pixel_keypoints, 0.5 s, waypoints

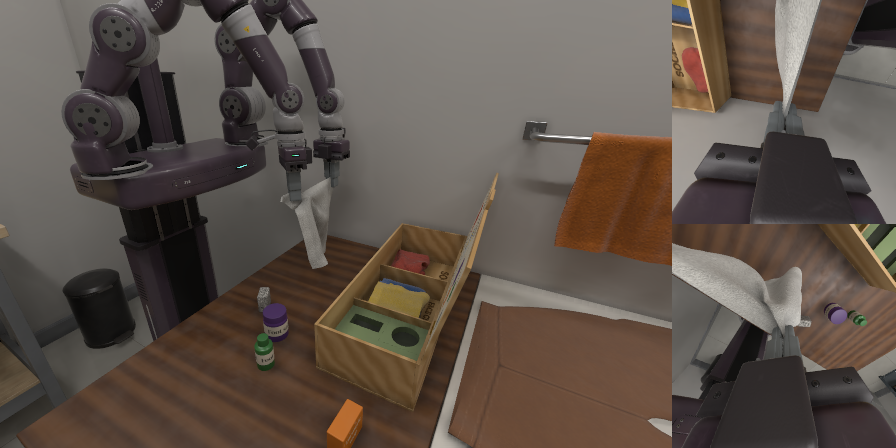R -103 -72 793, 2 92 40, 32 37 -87, 5. L -12 -124 943, 1 91 41, -86 -19 47, 7. Base. Camera 532, -1 -91 -41

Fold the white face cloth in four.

R449383510452453506453456515 L489375510487435507493436512 B500500500
